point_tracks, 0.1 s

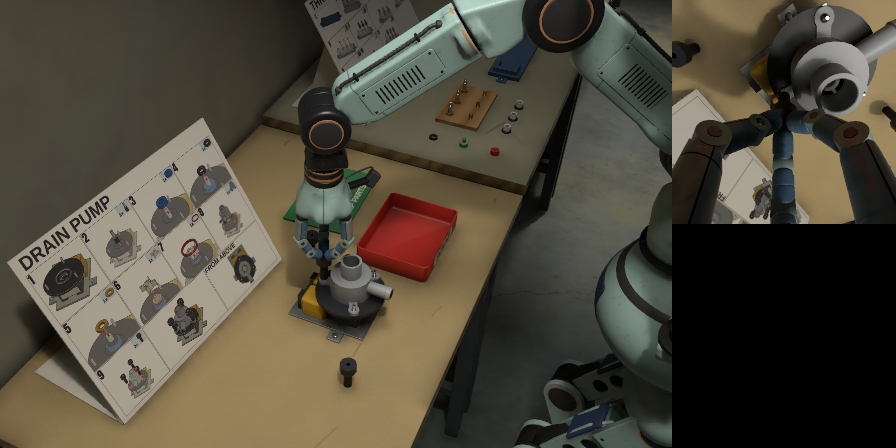R -20 42 1246, -1 76 65, 1 65 -76, 6, tips 0 -11 146, 9 6 146, -10 5 146. Base. Camera 976, 1 -76 -65
0: (322.9, 191.5, 1.168)
1: (322.8, 243.4, 1.256)
2: (322.7, 254.0, 1.236)
3: (0.000, -0.011, 0.146)
4: (0.009, 0.006, 0.146)
5: (-0.010, 0.005, 0.146)
base: (0.000, 0.000, 0.000)

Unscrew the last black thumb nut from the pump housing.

0: (322.3, 197.2, 1.174)
1: (317.9, 247.8, 1.263)
2: (327.5, 259.2, 1.243)
3: (0.000, -0.015, 0.148)
4: (0.014, 0.004, 0.148)
5: (-0.010, 0.009, 0.147)
